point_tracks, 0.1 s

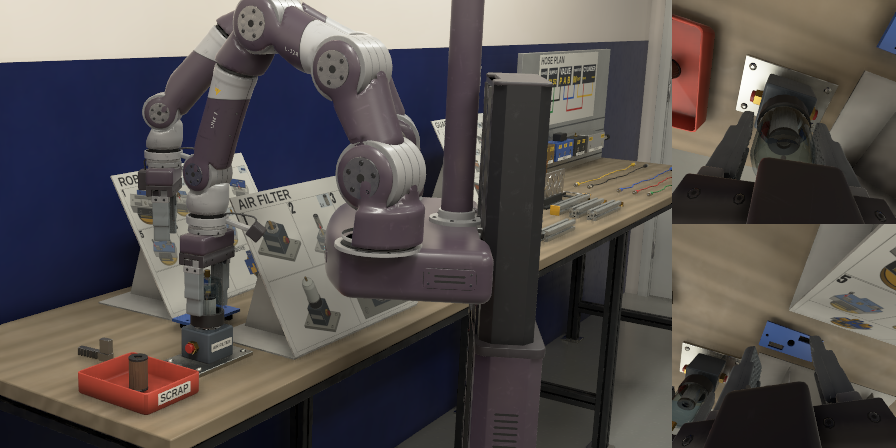R -319 12 1849, -2 98 22, 3 -22 98, 54. L -217 133 1669, -3 98 21, 45 -18 88, 62. Base. Camera 595, 3 -98 -21
0: (163.0, 166.2, 1.823)
1: (160.3, 234.1, 1.813)
2: (168.2, 225.2, 1.885)
10: (206.5, 232.3, 1.644)
11: (219.7, 295.8, 1.706)
12: (192.3, 307.8, 1.633)
base: (0.000, 0.000, 0.000)

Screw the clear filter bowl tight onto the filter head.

10: (206.6, 232.6, 1.646)
11: (209.3, 295.4, 1.710)
12: (203.4, 309.1, 1.630)
